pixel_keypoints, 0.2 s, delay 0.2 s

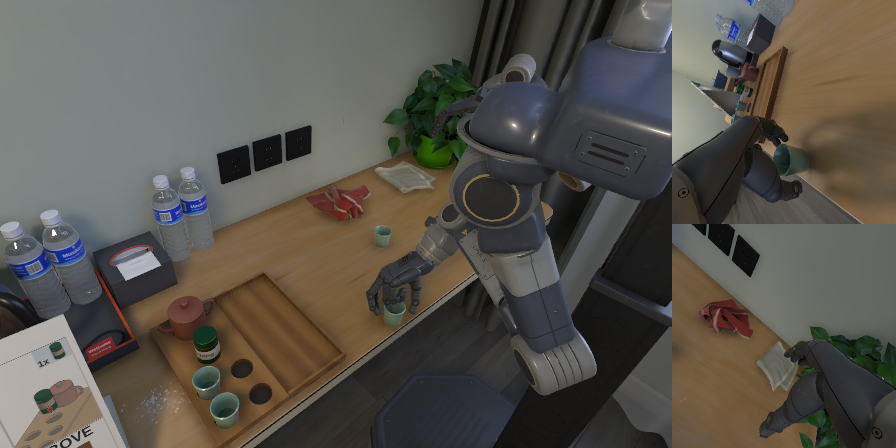R 320 -230 1128, -4 79 61, -72 -44 53, 96, tips 15 -12 123, 21 106 124, 4 106 125, -13 107 122, -28 104 102. L 128 183 898, -4 95 30, 100 2 5, 62, tips 15 -8 124, 24 -85 125, 6 -85 125, -10 -40 66, -21 -40 59. Base. Camera 1472, 4 -79 -61

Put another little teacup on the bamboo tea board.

R625310500 L561547500573623500541623500t500495500i500506500m500505500r500500500l500500499 B500500500
